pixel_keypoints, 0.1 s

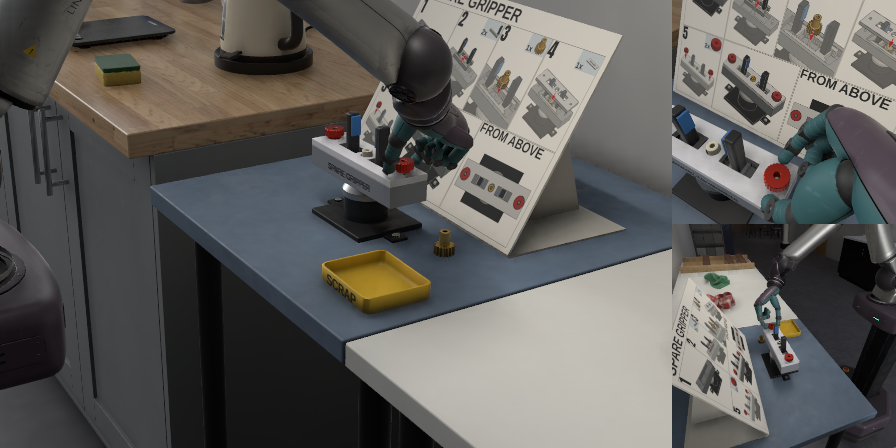R 86 -79 1387, -36 62 70, 75 -25 61, 19, tips 15 23 124, 15 70 125, 6 43 74, -10 40 66, -21 39 60. Base. Camera 577, 1 -92 -39

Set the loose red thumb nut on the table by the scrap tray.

R609303500559409501578400499t500502500i499498500m500500499r500500500l500500500 B500500500
